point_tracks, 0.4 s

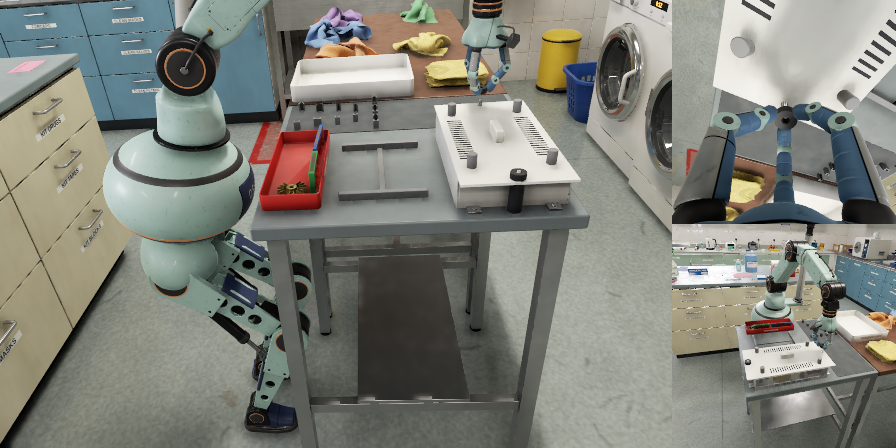R 322 -306 1189, 7 84 53, -99 0 14, 20, tips 0 -17 146, 17 10 146, -16 9 146. Base. Camera 513, -7 -84 -54
0: (484.7, 28.8, 1.125)
1: (490.0, 84.6, 1.187)
2: (471.3, 85.3, 1.192)
3: (0.000, -0.017, 0.146)
4: (0.017, 0.010, 0.146)
5: (-0.016, 0.009, 0.146)
base: (0.000, 0.000, 0.000)

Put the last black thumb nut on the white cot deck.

0: (484.2, 34.0, 1.131)
1: (485.9, 89.3, 1.194)
2: (474.0, 89.6, 1.198)
3: (0.000, -0.008, 0.142)
4: (0.005, 0.003, 0.140)
5: (-0.005, 0.003, 0.140)
